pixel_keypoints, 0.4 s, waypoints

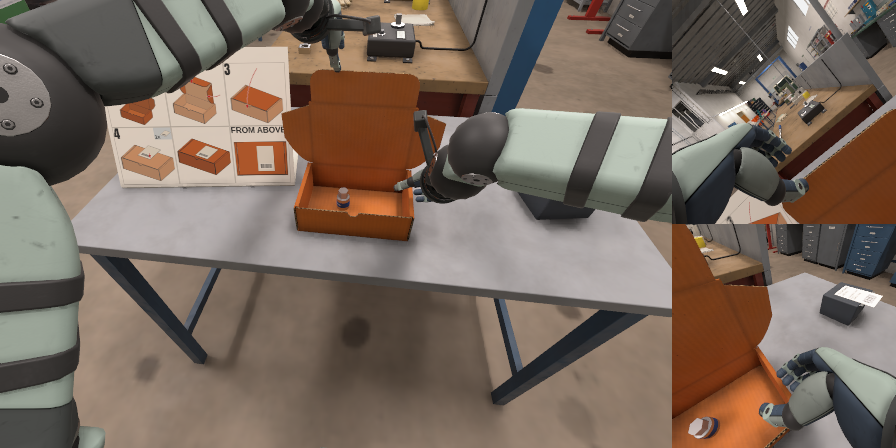R 137 -69 579, -53 8 84, 84 -6 54, 36, tips 13 15 104, 18 64 105, 4 63 105, -10 64 102. L 2 -292 531, 20 30 93, -4 95 -30, 35, tips 13 -15 104, 18 -63 105, 3 -63 105, -10 -64 102. Base. Camera 495, 0 -68 -73

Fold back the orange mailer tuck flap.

R632441508568450519590459511t500500500i500500500m500500500r500500500 L503140502512262504514228501t500500500i500500500m500500500r500500500 B500500500
